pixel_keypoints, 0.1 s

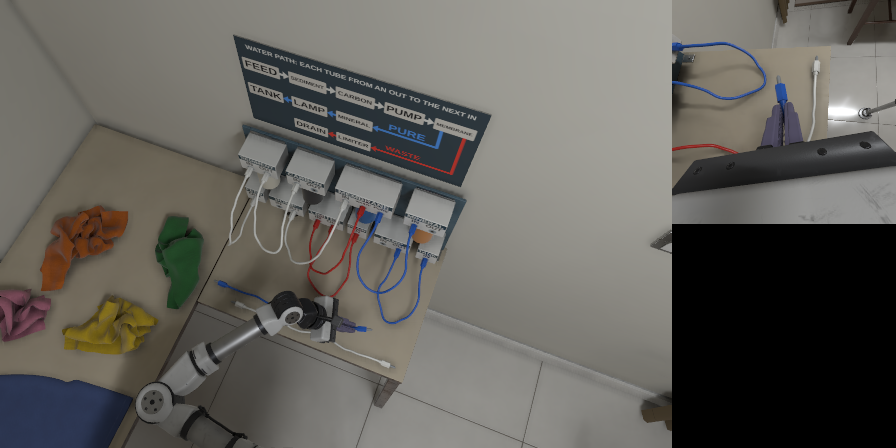R 37 275 1454, 69 33 65, -9 92 -37, 4. Base. Camera 1535, -1 -40 -91

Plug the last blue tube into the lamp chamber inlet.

R478641493510641496511651499 B500500500
